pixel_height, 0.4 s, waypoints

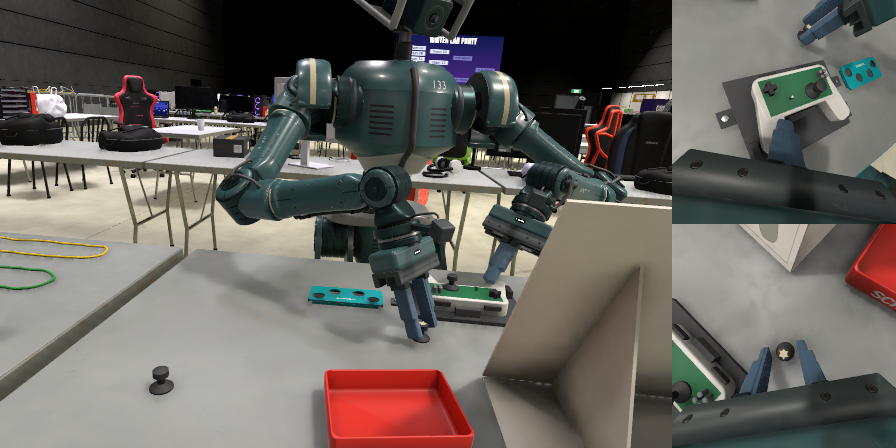R 142 307 584, 30 92 -24, -64 1 -77, 35. L 291 280 726, -50 79 -34, -75 -20 63, 0. Base. Camera 330, 1 27 96, 100 -5 0

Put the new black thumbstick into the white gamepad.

R408302061500505501503 L489281037502500499501 B500500500
